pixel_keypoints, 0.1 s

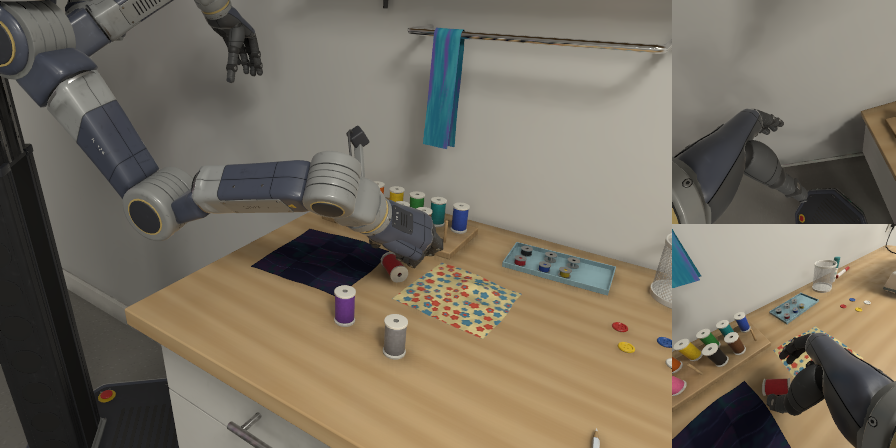R 104 33 852, -3 41 91, 100 9 -1, 59, tips 15 10 124, 24 83 125, 6 84 126, -10 40 66, -21 39 60. L -193 -318 1107, 4 92 38, -32 37 -87, 96, tips 15 12 123, 21 -106 124, 4 -106 125, -13 -107 122, -28 -104 102. Camera 1364, 0 -90 -43

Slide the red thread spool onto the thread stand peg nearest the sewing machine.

R584493498538536492588531508t500500500i500500500m500500500r500500500l500500500 L402183500
